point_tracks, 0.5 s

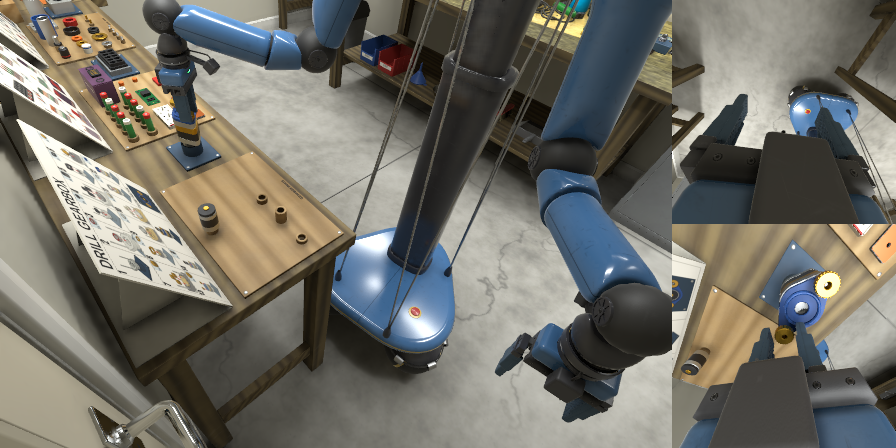R -366 -277 916, -7 66 75, 4 -75 66, 33. L 303 247 560, -7 66 75, -79 -50 36, 94. Base. Camera 1484, 7 -66 -75
0: (175.2, 63.6, 0.826)
1: (184.0, 117.1, 0.898)
2: (190.5, 105.3, 0.933)
10: (580.5, 355.6, 0.470)
11: (499.5, 362.5, 0.580)
12: (573.7, 412.0, 0.539)
base: (0.000, 0.000, 0.000)

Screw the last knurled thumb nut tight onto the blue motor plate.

0: (175.1, 63.5, 0.825)
1: (196.0, 114.2, 0.909)
2: (178.6, 108.0, 0.921)
